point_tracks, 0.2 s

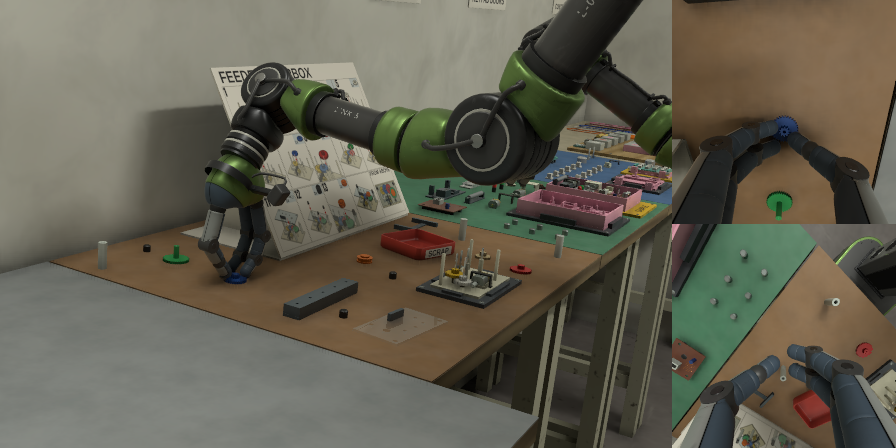R 301 -82 1530, -8 97 25, 25 26 -93, 8, tips 0 -13 145, 12 12 147, -12 12 147. L -141 58 1226, -7 96 26, -63 16 -76, 8, tips 0 13 144, 12 -15 146, -12 -10 145. Base. Camera 391, 9 -96 -25
0: (522.7, 103.3, 1.501)
1: (509.7, 172.5, 1.543)
2: (516.9, 176.0, 1.517)
3: (0.000, -0.013, 0.145)
4: (0.012, 0.012, 0.147)
5: (-0.012, 0.012, 0.147)
10: (234.4, 179.0, 1.195)
11: (223.5, 267.6, 1.216)
12: (238.4, 263.6, 1.237)
13: (0.000, 0.013, 0.144)
14: (0.012, -0.015, 0.146)
15: (-0.012, -0.010, 0.145)
base: (0.000, 0.000, 0.000)

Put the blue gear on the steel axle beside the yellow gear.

0: (522.7, 103.3, 1.500)
1: (509.7, 172.5, 1.543)
2: (516.9, 176.0, 1.517)
4: (0.012, 0.012, 0.146)
5: (-0.012, 0.011, 0.146)
10: (234.9, 169.8, 1.193)
11: (226.1, 258.2, 1.216)
12: (236.7, 255.4, 1.231)
13: (0.000, 0.010, 0.143)
14: (0.012, -0.010, 0.145)
15: (-0.012, -0.009, 0.145)
